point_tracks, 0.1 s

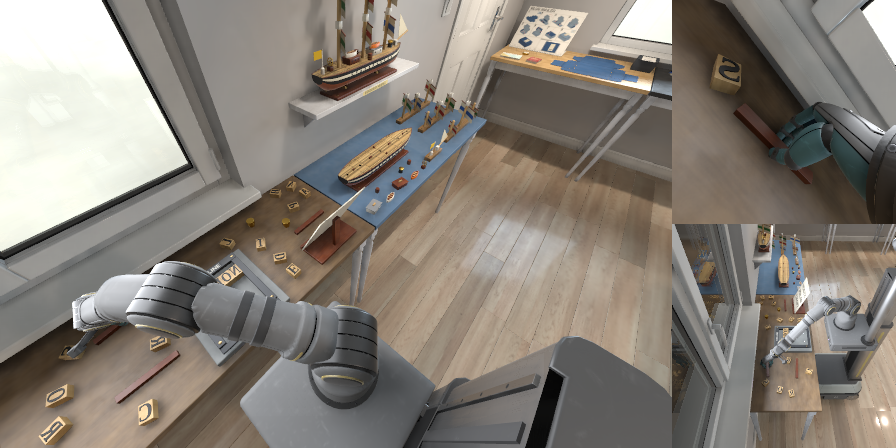R -576 259 682, 0 65 76, -83 -42 36, 10, tips 13 28 104, 17 51 105, 3 51 105. Base. Head -48 50. Camera 699, 0 -65 -76
0: (87.7, 300.7, 0.591)
1: (123.7, 322.5, 0.676)
2: (117.7, 316.2, 0.687)
3: (0.013, 0.028, 0.104)
4: (0.017, 0.051, 0.105)
5: (0.003, 0.051, 0.105)
base: (0.000, 0.000, 0.000)
head: (-0.843, 0.865)

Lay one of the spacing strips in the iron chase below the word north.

0: (88.0, 300.8, 0.591)
1: (123.1, 321.4, 0.679)
2: (119.2, 317.2, 0.686)
3: (0.016, 0.049, 0.096)
4: (0.017, 0.037, 0.099)
5: (0.004, 0.044, 0.101)
head: (-0.842, 0.864)
